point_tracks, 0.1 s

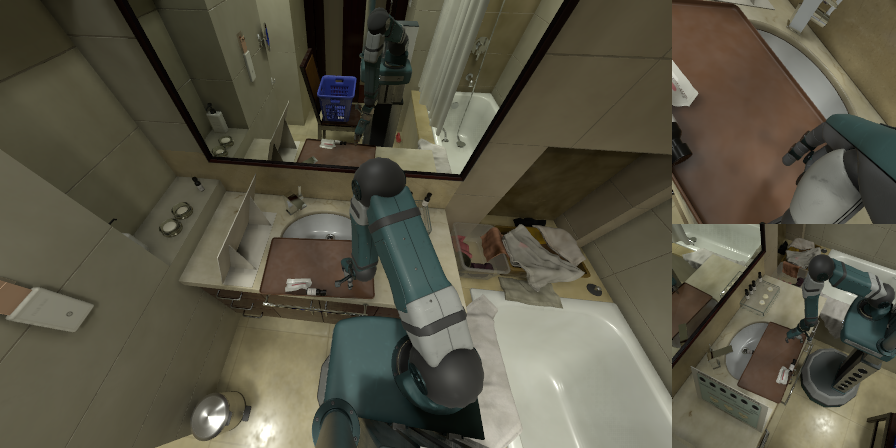R 45 223 928, 0 73 68, -25 -66 71, 49, tips 15 3 124, 15 90 126, 6 43 75. Base. Head 8 55. Camera 1755, 0 -57 -82
0: (347.1, 258.7, 0.846)
1: (348.4, 283.8, 0.904)
2: (343.7, 270.0, 0.952)
3: (0.015, 0.003, 0.124)
4: (0.015, 0.090, 0.126)
5: (0.006, 0.043, 0.075)
base: (0.000, 0.000, 0.000)
head: (0.140, 0.959)

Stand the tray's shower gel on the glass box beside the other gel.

0: (340.8, 262.6, 0.843)
1: (336.3, 286.3, 0.902)
2: (334.9, 275.4, 0.940)
3: (0.015, 0.017, 0.124)
4: (0.015, 0.079, 0.126)
head: (0.140, 0.957)
